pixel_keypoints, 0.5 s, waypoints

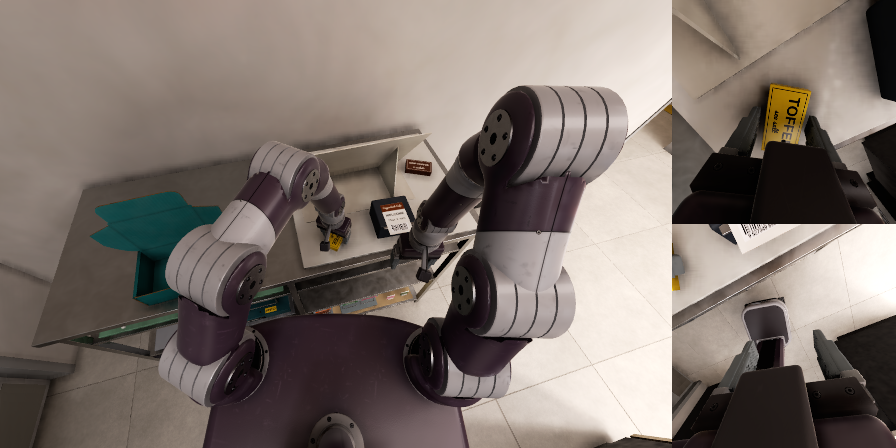R 199 104 703, 0 53 85, 100 -1 0, 80. L 0 37 871, 7 40 91, 91 36 -23, 65. Base. Head 0 57. Camera 782, 0 -54 -84

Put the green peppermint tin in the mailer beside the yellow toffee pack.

R585525499 L496493500510521501489509499 B500500500
